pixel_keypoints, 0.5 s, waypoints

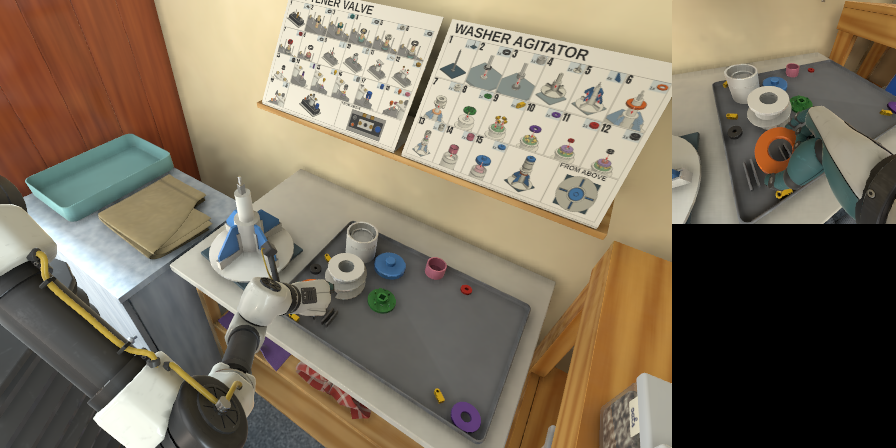R -61 169 909, -12 26 96, 98 -10 15, 53, tips 15 0 124, 15 94 125, 6 44 67, -10 41 59, -21 41 53. Base. Camera 820, 3 -73 -68

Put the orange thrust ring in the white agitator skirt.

R477567521458582513481574518t500514501i501486501m500501497r500501498l500500498 B500500500
